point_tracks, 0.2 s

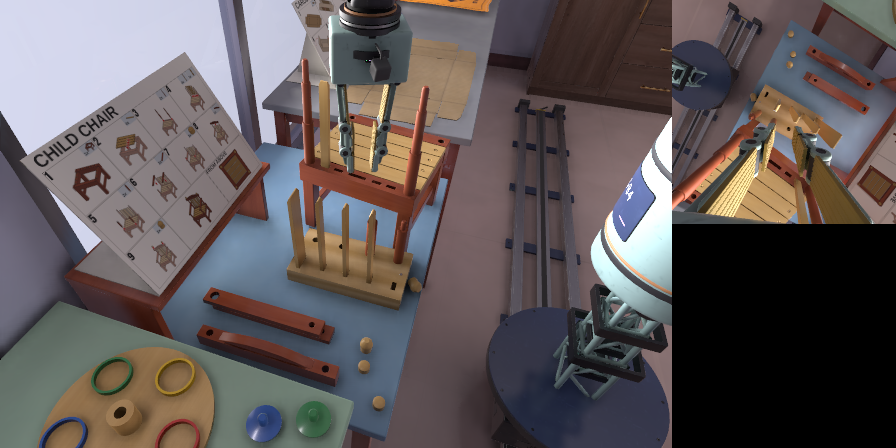R 50 -126 786, 0 72 70, -100 4 -4, 32. Base. Camera 819, 0 -72 -70
0: (364.6, 97.1, 0.702)
1: (375.2, 155.8, 0.787)
2: (347.8, 156.7, 0.785)
base: (0.000, 0.000, 0.000)

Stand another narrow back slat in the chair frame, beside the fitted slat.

0: (370.4, 115.1, 0.705)
1: (380.7, 173.4, 0.785)
2: (352.7, 171.7, 0.789)
